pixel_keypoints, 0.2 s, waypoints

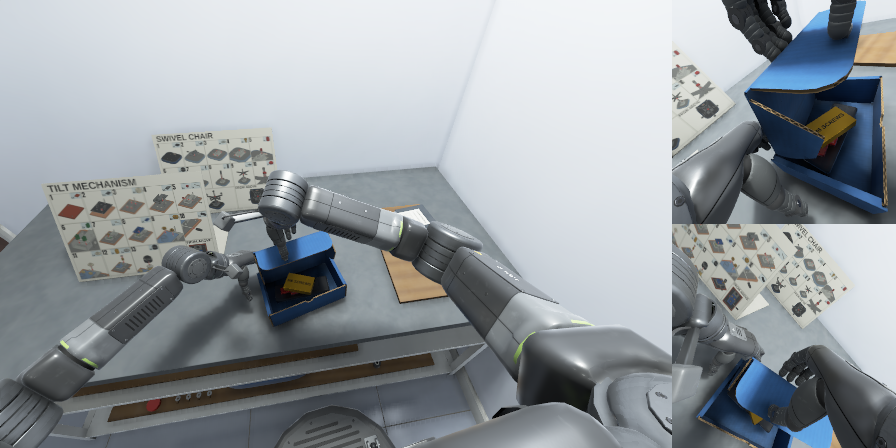R -133 57 606, 5 78 62, -41 -55 73, 44, tips 15 18 125, 21 76 126, 4 76 126, -13 77 121, -28 78 109. L -216 160 711, 24 74 62, -35 66 -66, 91, tips 15 6 124, 21 -100 125, 4 -99 126, -12 -100 122, -28 -99 105. Base. Head -14 45. Camera 1442, 0 -70 -71

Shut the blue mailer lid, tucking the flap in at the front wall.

R437487499451561499443532506t500499500m500500500l500500500 L403540500413606504433562496t500501500i500500500m500500500r500500500l500499500 B500500500
